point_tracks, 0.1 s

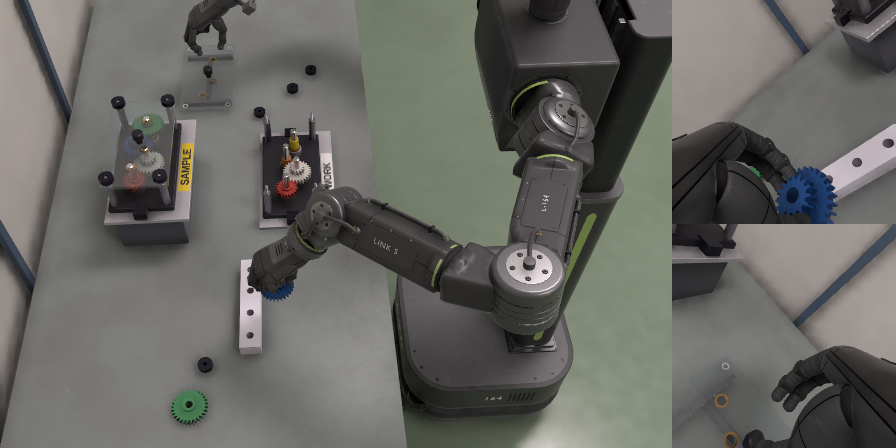R -270 -378 1600, 1 60 80, -97 19 -13, 32, tips 12 17 105, 20 62 105, 6 62 105, -8 34 56, -18 33 50. L -99 94 1230, -1 60 80, 98 -16 13, 26, tips 13 -19 104, 20 -59 105, 6 -56 106, -8 -34 48, -18 -34 44. Base. Camera 1173, 0 -60 -80
0: (199.7, -1.5, 1.505)
1: (220.6, 44.0, 1.604)
2: (196.3, 47.9, 1.597)
3: (0.012, 0.017, 0.105)
4: (0.020, 0.062, 0.105)
5: (0.006, 0.062, 0.105)
6: (-0.008, 0.034, 0.056)
7: (-0.018, 0.033, 0.050)
10: (270.2, 237.1, 1.134)
11: (288.5, 277.8, 1.233)
12: (260.8, 282.6, 1.227)
13: (0.013, -0.019, 0.104)
14: (0.020, -0.059, 0.105)
15: (0.006, -0.056, 0.106)
16: (-0.008, -0.034, 0.048)
17: (-0.018, -0.034, 0.044)
base: (0.000, 0.000, 0.000)

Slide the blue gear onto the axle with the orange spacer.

0: (195.7, 3.8, 1.534)
1: (216.0, 48.0, 1.634)
2: (192.1, 51.7, 1.627)
3: (0.012, 0.017, 0.104)
7: (-0.017, 0.033, 0.050)
10: (271.2, 200.4, 1.169)
11: (285.4, 243.3, 1.267)
12: (267.1, 246.0, 1.264)
13: (0.014, -0.030, 0.102)
14: (0.019, -0.054, 0.104)
15: (0.005, -0.051, 0.103)
16: (-0.008, -0.035, 0.048)
17: (-0.017, -0.033, 0.044)
